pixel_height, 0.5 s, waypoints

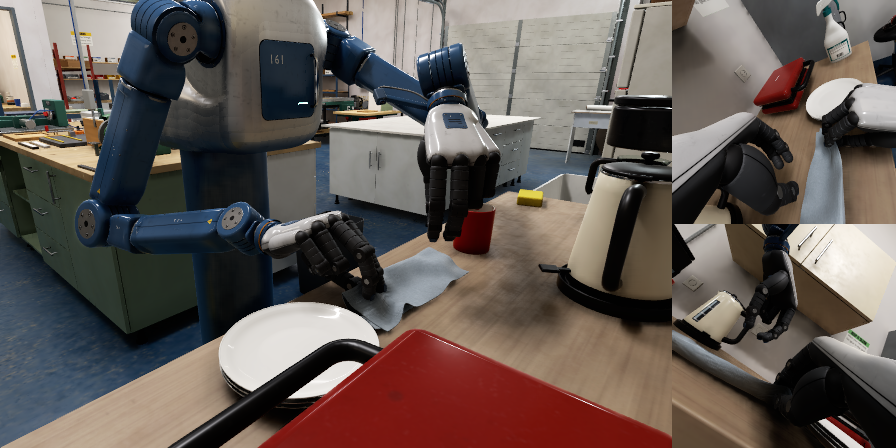R 52 311 588, 62 59 -51, 45 -81 -38, 0, tips 25 59 175, 35 77 178, 9 73 177, -14 61 79, -31 59 72. L 168 221 644, 0 100 -5, 0 5 100, 32, tips 21 -40 176, 34 -93 178, 9 -93 178, -14 -57 94, -30 -56 84. Camera 344, 0 32 95, 100 0 0

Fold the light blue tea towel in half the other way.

R366271066477501480500t500526488i495483493m499488493r500500500l501500500 L437223123500500500499t500500500i500500500m500499500r500500500l500500500
